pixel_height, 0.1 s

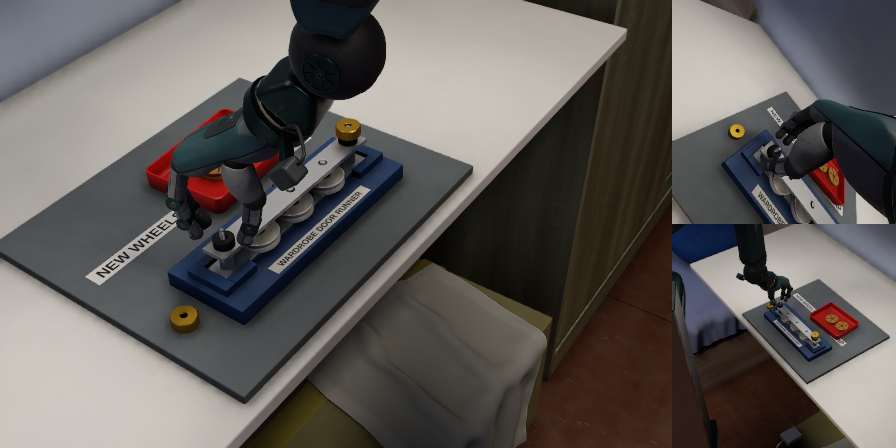R -129 552 643, -3 100 1, -93 -3 36, 32, tips 15 23 124, 24 70 125, 6 71 125. Base. Camera 639, -2 65 76, 100 3 0

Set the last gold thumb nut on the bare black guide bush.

R204223106500495500504t500498500i500502500m500502500 B500500500
